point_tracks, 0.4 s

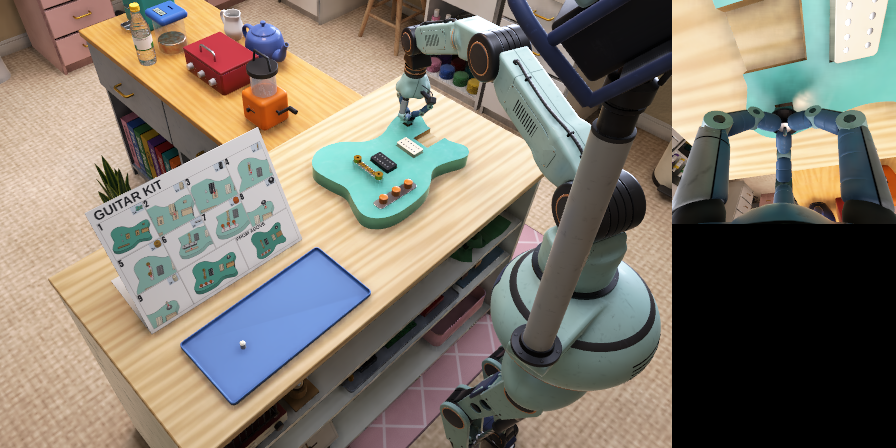R 213 -313 1696, -1 65 76, -100 -3 2, 10, tips 0 -12 131, 12 6 132, -11 6 131. Base. Camera 1105, 1 -68 -74
0: (412.8, 80.8, 1.605)
1: (413.4, 115.5, 1.696)
2: (403.1, 115.2, 1.696)
3: (0.000, -0.012, 0.131)
4: (0.012, 0.006, 0.132)
5: (-0.011, 0.006, 0.131)
base: (0.000, 0.000, 0.000)

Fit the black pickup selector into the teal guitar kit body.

0: (411.8, 84.0, 1.605)
1: (411.2, 117.0, 1.700)
2: (404.3, 117.0, 1.700)
3: (0.000, -0.008, 0.129)
4: (0.005, 0.002, 0.127)
5: (-0.005, 0.002, 0.127)
